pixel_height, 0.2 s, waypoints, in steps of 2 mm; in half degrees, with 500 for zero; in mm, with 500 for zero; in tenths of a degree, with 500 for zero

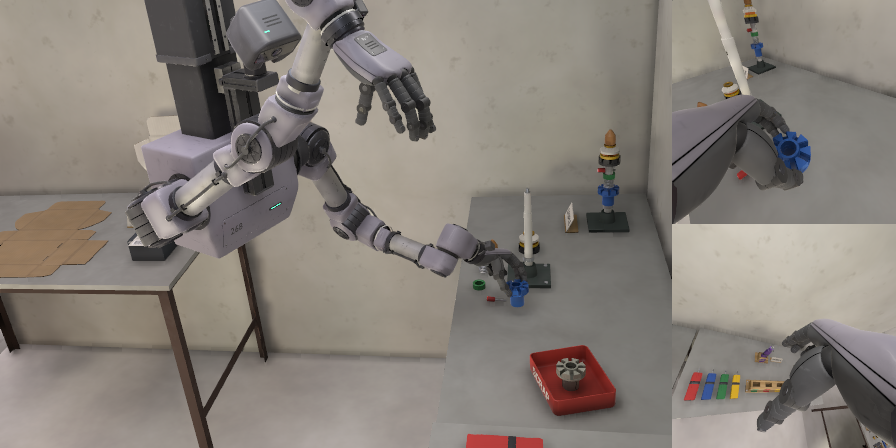R 37 371 1067, 0 100 0, 77 0 -64, 96, tips 15 -12 123, 26 105 124, 5 106 125, -16 106 122, -40 102 103. L 335 1081 1714, 40 87 -30, -61 0 -79, 56, tips 15 -10 125, 24 -82 125, 5 -80 125, -12 -42 56, -28 -40 51. Base. Camera 1912, -6 44 90, 99 13 0

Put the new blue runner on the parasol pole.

R392121771 L522268441500495500485t501485499i499508499m500507498r500501500l500500500 B500500500
